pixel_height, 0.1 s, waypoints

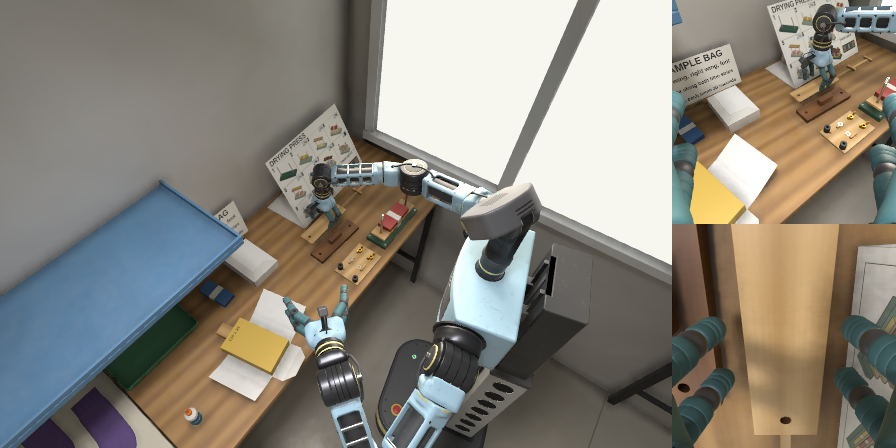R -60 1186 970, 0 100 0, -79 0 61, 67, tips 19 -42 131, 19 41 131, -19 41 131, -19 -41 131. L -55 828 432, -22 32 92, 97 1 23, 112, tips 19 66 131, 19 -66 131, -19 -66 131, -19 66 131. Base. Camera 1231, -1 78 62, 100 1 0

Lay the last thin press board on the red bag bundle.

R323219035500500500501t500500500i500501500m500501500r500499500 L316301403500500500500 B500501500
